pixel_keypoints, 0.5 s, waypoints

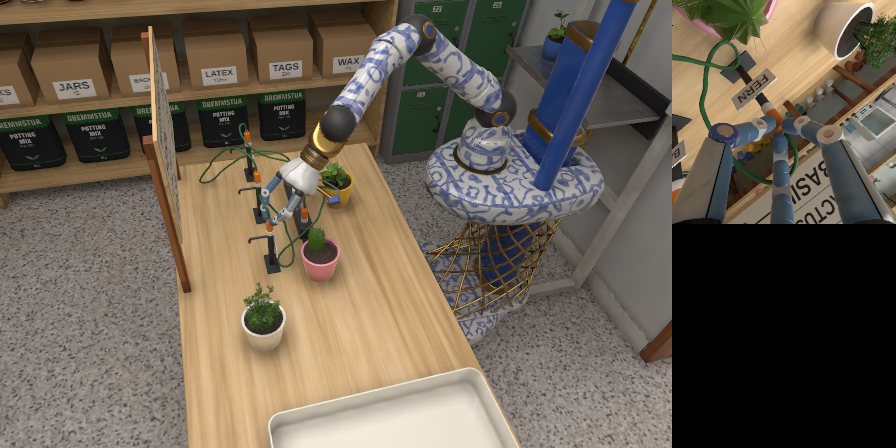R -142 -14 1123, -58 78 22, -48 -12 -87, 10, tips 0 -19 147, 9 1 145, -11 1 146. Base. Camera 953, 5 -70 -71

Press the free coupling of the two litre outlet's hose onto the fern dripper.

R466423498438489494432487502t500496500i496498497m504497497 B500500500
